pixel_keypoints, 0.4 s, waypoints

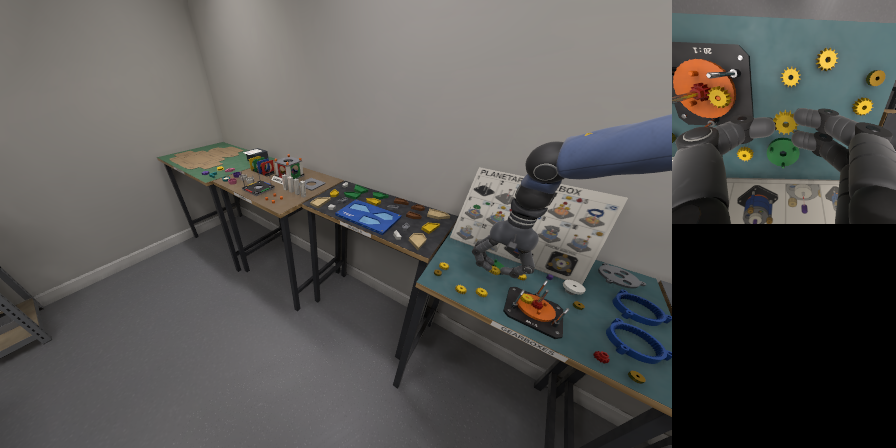R 502 144 754, 0 83 56, -76 -36 54, 20, tips 0 -22 158, 15 21 160, -15 21 160. Base. Camera 614, 0 -83 -56

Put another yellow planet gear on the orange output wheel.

R711519370695571391684568372t500503499i500497499m500498499 B500500500
